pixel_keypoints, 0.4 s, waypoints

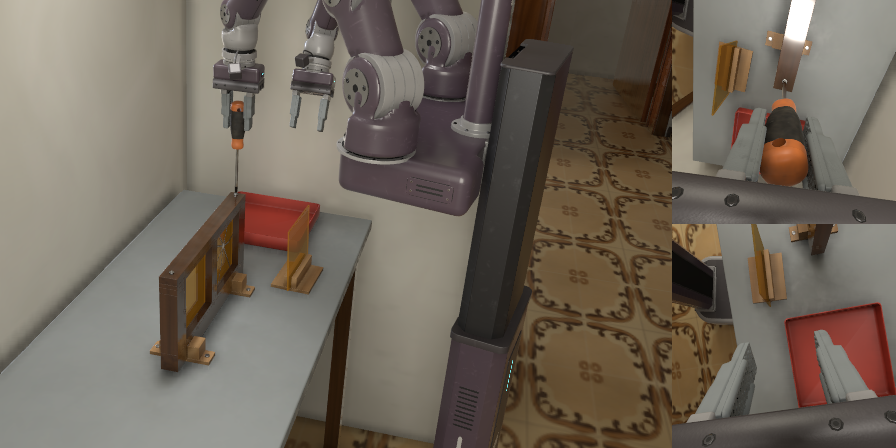R -68 -232 1864, -16 99 2, -98 -16 15, 54. L -203 -210 1651, -7 90 44, -98 -14 12, 33. Base. Camera 928, 8 -89 -44

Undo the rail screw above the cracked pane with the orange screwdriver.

R478275500 L402263500399345503402350497 B500500500
